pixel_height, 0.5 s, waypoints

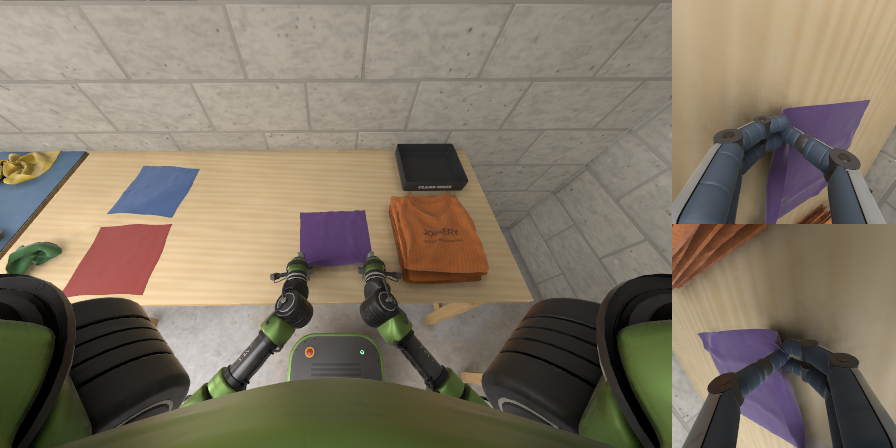R 112 743 295, 0 86 52, -8 52 -85, 0, tips 0 -6 142, 12 7 145, -12 7 145. L -113 743 294, -1 85 52, -10 -52 85, 0, tips 0 5 142, 12 -3 144, -12 -7 145. Base. Head 0 58. Camera 772, 0 85 53, 100 0 0

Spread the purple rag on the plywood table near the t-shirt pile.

R367266030491500500517t500488503i500509502m500510502 L303267030491500500516t500513503i500487502m500491502 B500500500
